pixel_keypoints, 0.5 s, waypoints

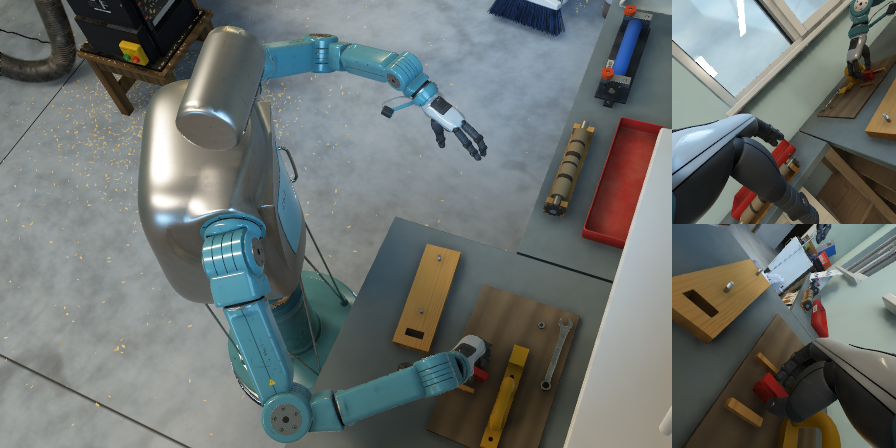R 291 305 1445, 33 58 74, 54 -76 36, 26, tips 15 26 124, 21 68 125, 4 68 126. L 287 -174 1595, 42 67 61, -61 -29 74, 96, tips 15 12 123, 21 -106 124, 4 -106 125. Base. Camera 1473, -16 -51 -84

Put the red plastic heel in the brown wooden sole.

R626677501632725503640705500t500505500i500495500m500495500 L605327500604379500641395500 B500501500
